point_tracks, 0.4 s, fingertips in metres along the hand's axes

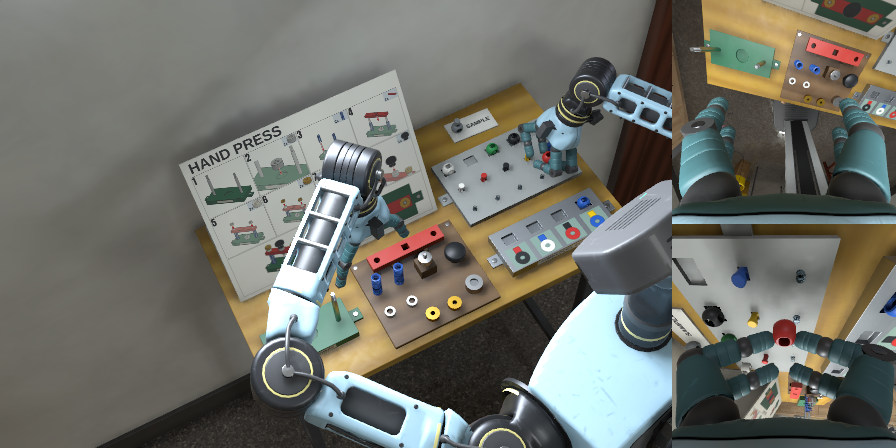R 387 -118 1709, -27 58 77, 43 78 -45, 15, tips 19 -15 109, 19 16 109, -19 13 108, -19 -13 108. L 46 39 1411, 11 53 84, 76 -58 27, 112, tips 19 66 131, 19 -66 131, -19 -66 131, -19 66 131. Base. Camera 1458, -11 -53 -84
0: (565.0, 120.0, 1.617)
1: (531.2, 154.9, 1.717)
2: (540.9, 168.8, 1.701)
3 thumb: (0.019, -0.015, 0.109)
4 index: (0.019, 0.016, 0.109)
5 middle: (-0.019, 0.013, 0.108)
6 ring: (-0.019, -0.013, 0.108)
10: (357.4, 206.2, 1.310)
11: (394.7, 223.2, 1.429)
12: (332.1, 272.3, 1.393)
13 thumb: (0.019, 0.066, 0.131)
14 index: (0.019, -0.066, 0.131)
15 middle: (-0.019, -0.066, 0.131)
16 ring: (-0.019, 0.066, 0.131)
base: (0.000, 0.000, 0.000)

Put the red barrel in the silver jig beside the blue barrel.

0: (579.3, 167.9, 1.568)
1: (541.6, 198.5, 1.669)
2: (550.8, 212.3, 1.657)
3 thumb: (0.019, -0.014, 0.108)
4 index: (0.019, 0.015, 0.108)
10: (357.3, 206.3, 1.310)
11: (394.6, 223.1, 1.429)
12: (332.0, 272.2, 1.393)
